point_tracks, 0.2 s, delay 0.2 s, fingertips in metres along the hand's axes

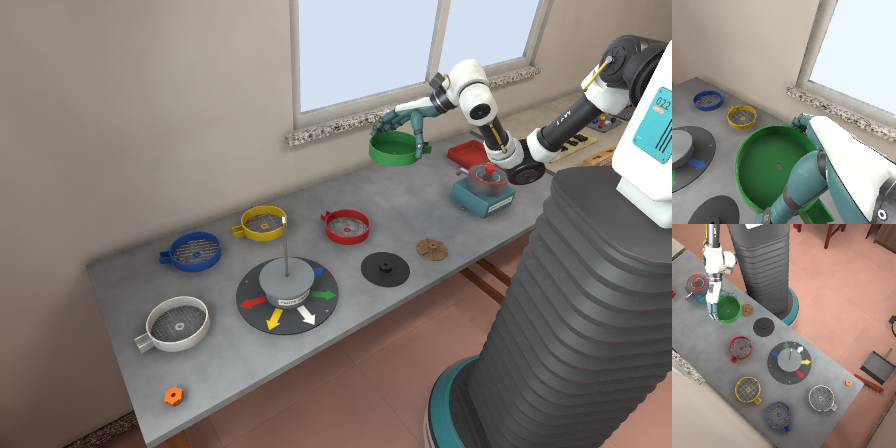R 150 -197 1053, -33 88 33, -70 -47 54, 96, tips 16 -23 117, 21 119 115, 4 116 121, -12 113 118, -28 109 99. Base. Camera 790, 3 -78 -63
0: (413.9, 97.3, 1.013)
1: (413.5, 153.2, 1.022)
2: (377.4, 136.1, 1.084)
3 thumb: (0.016, -0.023, 0.117)
4 index: (0.021, 0.119, 0.115)
5 middle: (0.004, 0.116, 0.121)
6 ring: (-0.012, 0.113, 0.118)
7 little: (-0.028, 0.109, 0.099)
base: (0.000, 0.000, 0.000)

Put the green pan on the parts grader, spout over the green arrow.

0: (413.9, 97.8, 1.011)
1: (413.5, 153.9, 1.019)
2: (377.3, 136.7, 1.082)
3 thumb: (0.013, -0.014, 0.120)
4 index: (0.021, 0.114, 0.117)
5 middle: (0.005, 0.106, 0.123)
6 ring: (-0.012, 0.108, 0.120)
7 little: (-0.028, 0.110, 0.098)
